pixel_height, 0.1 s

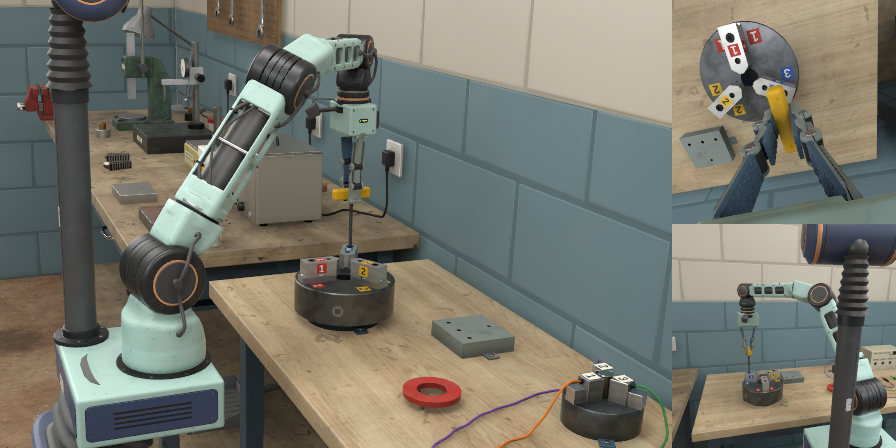R 44 447 1855, 1 100 0, -42 0 91, 16. Base. Camera 690, 1 27 96, 100 -3 0

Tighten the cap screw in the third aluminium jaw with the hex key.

R351192241500500500484
